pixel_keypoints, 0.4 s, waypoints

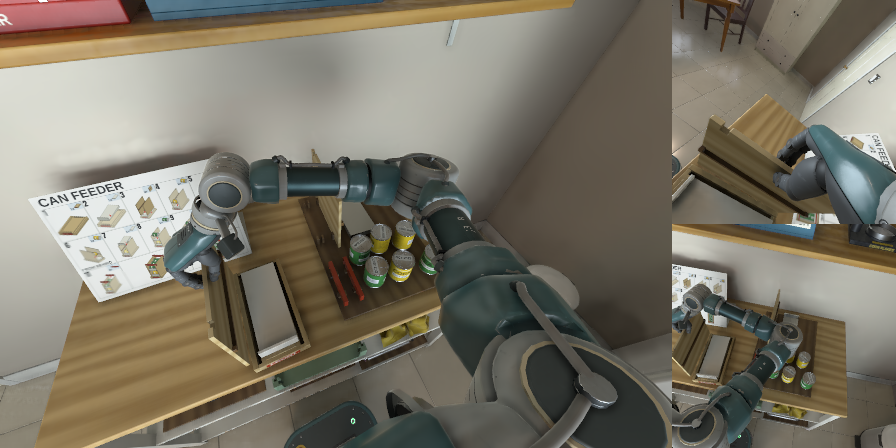R -252 106 494, 1 65 76, -91 31 -26, 3, tips 15 37 124, 24 55 125, 6 55 126, -10 43 56, -22 42 51. Base. Head -25 50. Camera 1516, 0 -64 -77

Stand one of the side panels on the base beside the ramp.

R353527521384577517376583520t502520491i498491497m499489494r500500500l500500500 B500500500
